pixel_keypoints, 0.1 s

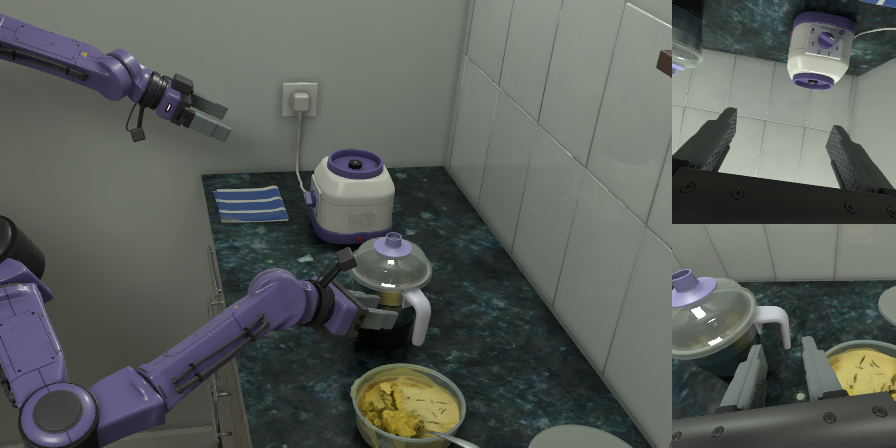R 69 139 1339, 74 16 66, 54 44 -71, 39. L -218 -194 1602, 85 36 38, -17 -50 85, 94. Camera 1837, 7 -87 -49

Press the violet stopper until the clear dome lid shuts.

done
